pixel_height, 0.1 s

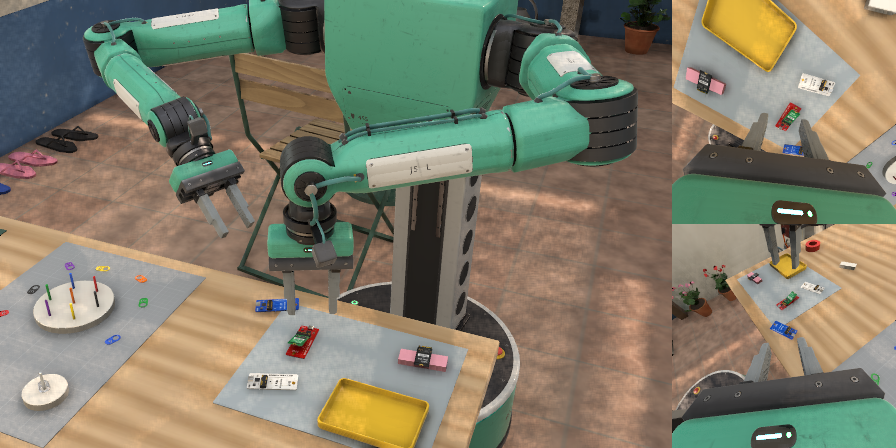R -166 611 994, 51 60 -62, -77 -1 -64, 40. L -34 619 794, 0 100 0, -100 0 -4, 47. Camera 720, 0 52 85, 100 0 0

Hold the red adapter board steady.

R241230097493517494500 L299312083500523500500
